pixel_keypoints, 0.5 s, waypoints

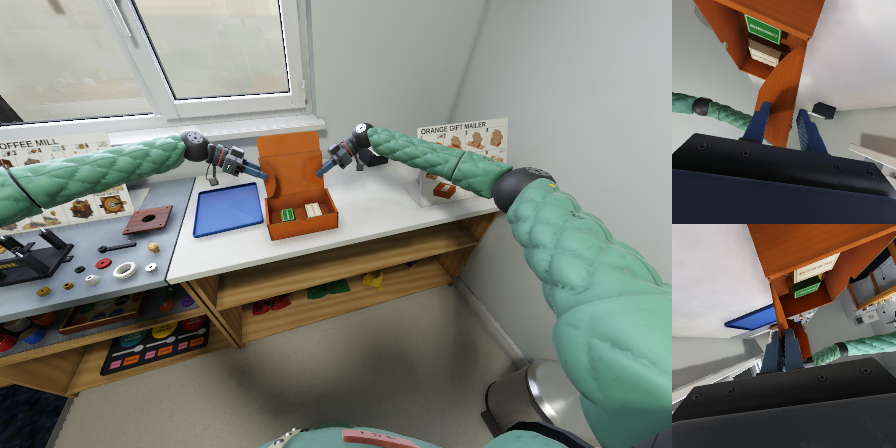R -63 -191 829, -79 60 11, 30 54 -78, 5. L -249 -173 767, 84 28 47, -27 -54 80, 38. Base. Camera 1349, 0 -73 -68

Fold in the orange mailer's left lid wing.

R508391499481421493482424504 L398400516434420495434423535 B500500500
